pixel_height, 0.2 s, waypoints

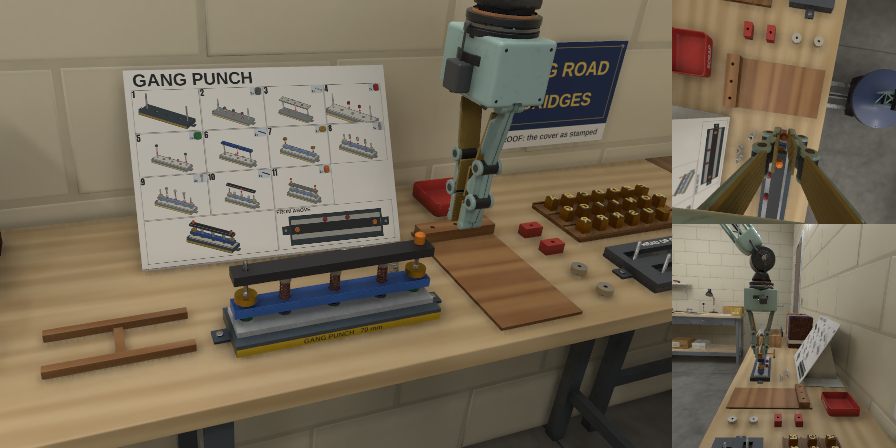R 204 386 774, -2 100 -1, 36 0 -93, 13. Camera 533, 3 48 88, 100 -6 0

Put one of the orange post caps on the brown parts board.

R480231106501500498487
